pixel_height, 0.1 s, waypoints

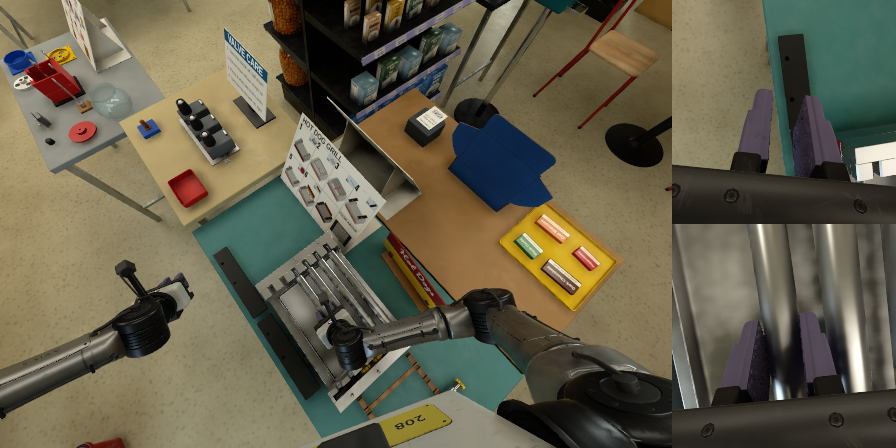R -30 809 29, -36 82 45, 78 0 62, 25. L -391 643 93, -24 78 57, 92 0 39, 20. Base. Head -17 69. Camera 942, 0 93 36, 100 0 0

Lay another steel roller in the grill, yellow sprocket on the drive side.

R325313134500499500507 L175283299500498500500 B500500500 E498499
